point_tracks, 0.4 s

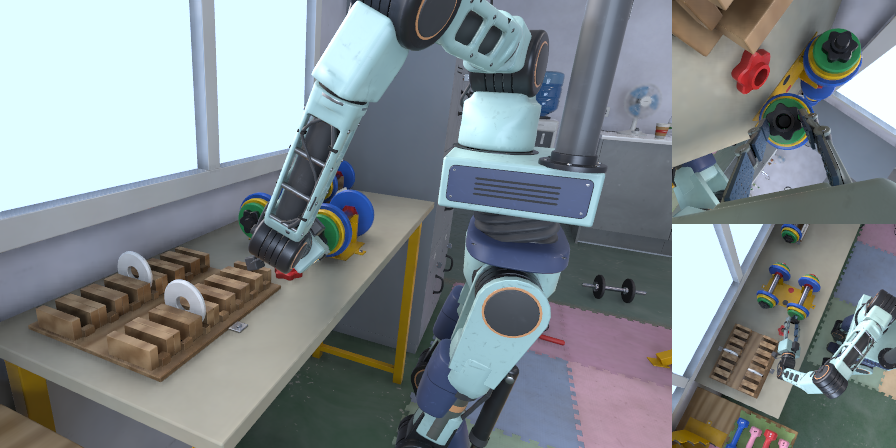R -51 31 879, 11 1 99, -67 -74 8, 52. Base. Camera 377, 5 -95 -31
0: (299.6, 239.4, 0.760)
1: (322.1, 250.5, 0.877)
2: (299.1, 224.9, 0.882)
base: (0.000, 0.000, 0.000)

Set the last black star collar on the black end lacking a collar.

0: (299.6, 239.6, 0.759)
1: (324.5, 253.4, 0.875)
2: (296.7, 222.4, 0.882)
